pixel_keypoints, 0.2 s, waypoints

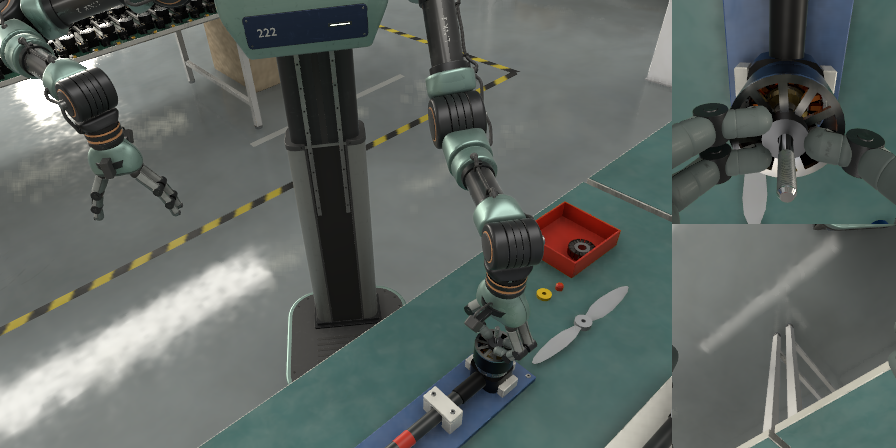R -374 -28 993, 10 76 64, 99 -10 -3, 126, tips 0 -75 146, 12 74 147, -12 74 147. L 275 208 910, 10 76 64, -59 -47 65, 17, tips 0 20 129, 12 -15 131, -12 -14 130. Base. Camera 868, -10 -77 -64

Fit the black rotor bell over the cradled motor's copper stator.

R278396500264483500340471500 L664612504651676499662688509t500492497i500509495m500508495 B500500500
